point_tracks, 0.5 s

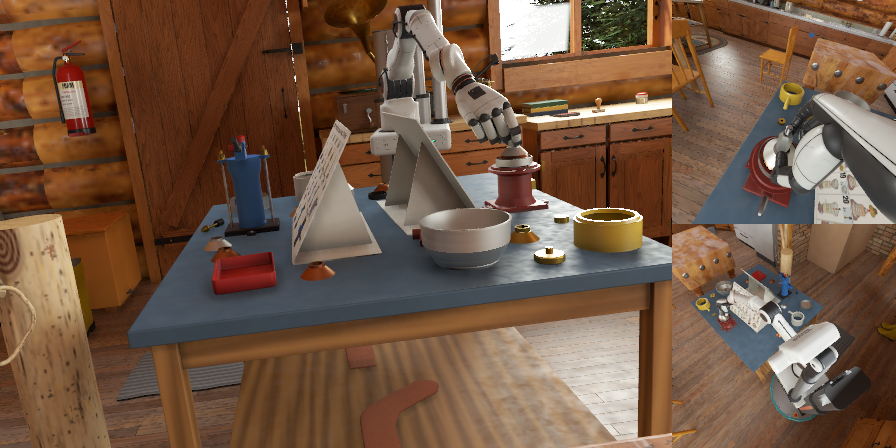R 450 -195 1496, 49 84 22, 7 21 -97, 12, tips 24 43 155, 25 88 157, 9 64 89, -14 61 79, -31 60 72. Base. Camera 1097, -11 -97 -23
0: (491.7, 104.2, 1.470)
1: (510.0, 145.6, 1.512)
2: (514.5, 146.7, 1.480)
3: (0.024, 0.043, 0.155)
4: (0.025, 0.088, 0.157)
5: (0.009, 0.064, 0.089)
6: (-0.014, 0.061, 0.079)
7: (-0.031, 0.060, 0.072)
base: (0.000, 0.000, 0.000)

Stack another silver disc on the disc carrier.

0: (491.8, 104.4, 1.470)
1: (509.8, 145.8, 1.513)
2: (514.7, 147.0, 1.479)
3: (0.025, 0.041, 0.155)
4: (0.025, 0.090, 0.157)
6: (-0.014, 0.062, 0.079)
